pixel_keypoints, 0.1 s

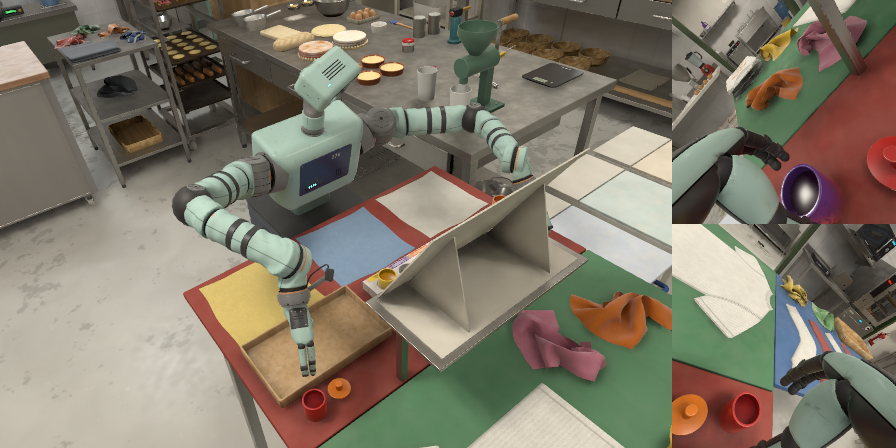R -56 267 1021, 7 78 62, 11 61 -78, 66, tips 13 1 105, 18 79 105, 4 79 105. L 549 12 1412, 7 78 62, -59 -47 66, 64, tips 13 -1 105, 20 -78 106, 5 -77 105. Base. Camera 1828, -7 -78 -62

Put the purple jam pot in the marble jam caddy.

R465635500470667502473722498t500500500i500500500m500499500 L699460507678499508705523504t500500500i500500500m500500500 B500500500
